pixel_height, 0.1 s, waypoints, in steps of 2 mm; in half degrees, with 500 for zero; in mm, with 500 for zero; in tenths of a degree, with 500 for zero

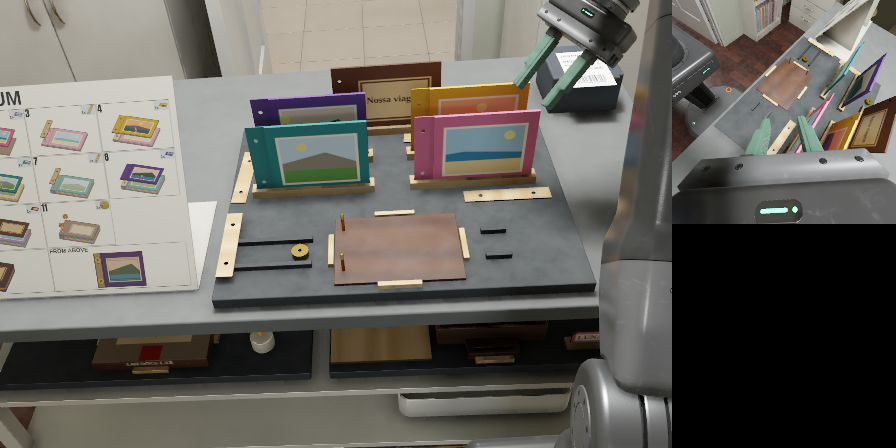R 225 488 747, -62 73 -29, -61 -20 77, 38. Base. Camera 1586, -6 69 72, 100 8 0

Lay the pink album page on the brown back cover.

R547098536483523520500 B500500499
